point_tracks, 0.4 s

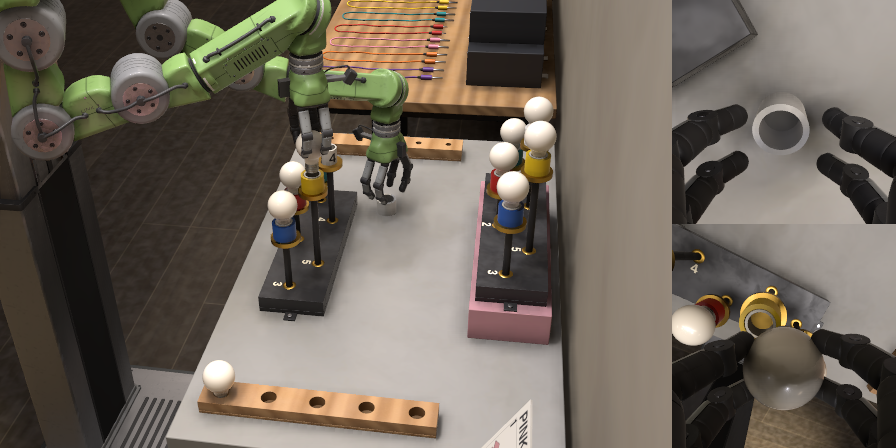R -47 -149 1648, 3 83 55, 29 52 -80, 36, tips 18 -26 146, 18 26 146, -18 26 146, -18 -26 146. L 116 -77 2023, 4 83 56, 65 -44 62, 50, tips 18 33 147, 18 -33 147, -18 -34 147, -18 33 146. Base. Camera 1121, -4 -83 -56
0: (306.5, 82.5, 1.582)
1: (305.7, 135.5, 1.671)
2: (313.8, 149.1, 1.626)
3: (0.018, -0.026, 0.146)
4: (0.018, 0.026, 0.146)
5: (-0.018, 0.026, 0.146)
6: (-0.018, -0.026, 0.146)
10: (385.7, 142.7, 1.956)
11: (395.4, 182.9, 2.044)
12: (376.5, 195.7, 2.001)
13: (0.018, 0.033, 0.147)
14: (0.018, -0.033, 0.147)
15: (-0.018, -0.034, 0.147)
16: (-0.018, 0.033, 0.146)
base: (0.000, 0.000, 0.000)

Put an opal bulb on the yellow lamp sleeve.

0: (306.8, 82.1, 1.608)
1: (306.9, 135.7, 1.692)
2: (313.7, 145.6, 1.659)
3: (0.018, -0.019, 0.144)
4: (0.019, 0.013, 0.142)
5: (-0.018, 0.014, 0.143)
6: (-0.017, -0.015, 0.143)
10: (385.6, 143.0, 1.957)
11: (395.1, 183.2, 2.045)
12: (376.4, 195.9, 2.002)
13: (0.018, 0.033, 0.146)
14: (0.018, -0.032, 0.147)
15: (-0.018, -0.033, 0.146)
16: (-0.018, 0.032, 0.146)
